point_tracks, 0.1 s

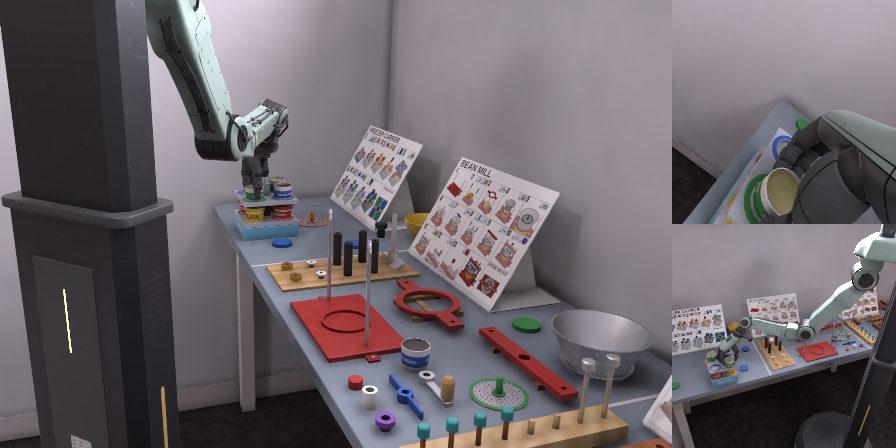R -239 -102 1887, -2 96 29, -36 -28 89, 48, tips 20 21 149, 31 88 150, 8 88 150, -13 51 68. Base. Camera 600, 2 -96 -29
0: (252.5, 147.2, 1.852)
1: (256.1, 190.7, 1.856)
2: (250.2, 185.4, 1.917)
3: (0.020, 0.021, 0.149)
4: (0.031, 0.088, 0.150)
5: (0.008, 0.088, 0.150)
6: (-0.013, 0.051, 0.068)
base: (0.000, 0.000, 0.000)

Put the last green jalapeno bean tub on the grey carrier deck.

0: (252.5, 143.2, 1.848)
1: (256.6, 187.2, 1.848)
2: (249.8, 181.2, 1.918)
3: (0.020, 0.015, 0.149)
4: (0.031, 0.095, 0.150)
5: (0.008, 0.095, 0.150)
6: (-0.013, 0.050, 0.071)
